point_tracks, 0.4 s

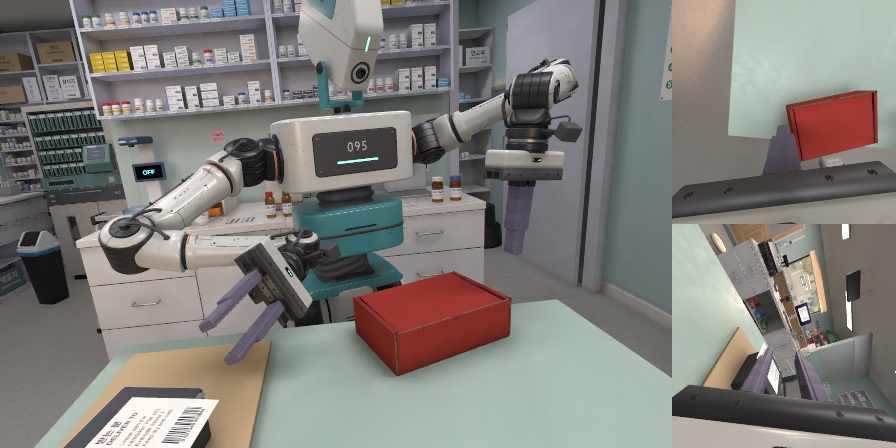R -137 140 453, -29 35 -89, -55 -82 -15, 40. L 314 39 653, -3 98 20, -94 5 -34, 0. Base. Camera 1242, -9 -97 -24
0: (268.0, 286.9, 0.560)
1: (238.0, 355.5, 0.458)
2: (209.1, 317.3, 0.449)
10: (521.4, 177.2, 0.629)
11: (508.1, 245.6, 0.650)
12: (516.9, 244.8, 0.657)
base: (0.000, 0.000, 0.000)

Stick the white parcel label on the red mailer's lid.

0: (269.8, 311.9, 0.570)
1: (240.1, 384.3, 0.469)
2: (212.0, 347.5, 0.460)
10: (520.8, 179.7, 0.625)
11: (513.8, 248.2, 0.650)
12: (523.3, 245.9, 0.658)
